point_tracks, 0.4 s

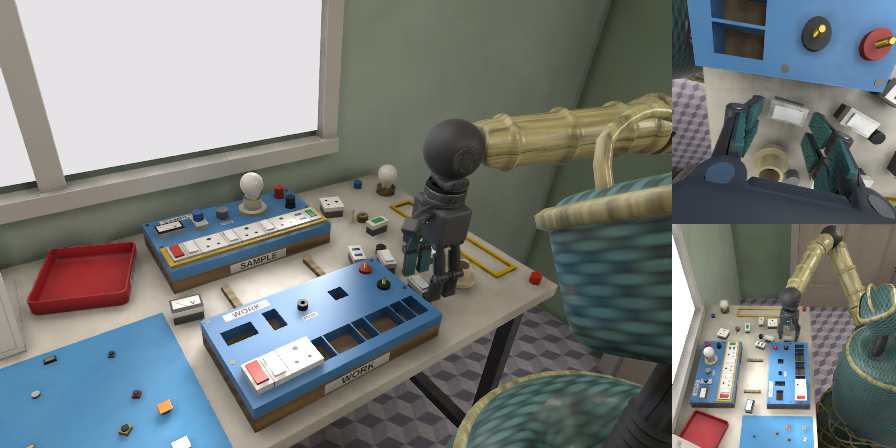R 157 90 780, -5 85 52, -43 -49 76, 61. Camera 509, 5 -85 -52
0: (439.5, 214.8, 0.718)
1: (442.1, 290.1, 0.749)
2: (414.1, 262.7, 0.811)

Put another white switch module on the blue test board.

0: (439.5, 215.0, 0.718)
1: (437.2, 285.5, 0.760)
2: (418.3, 266.9, 0.801)
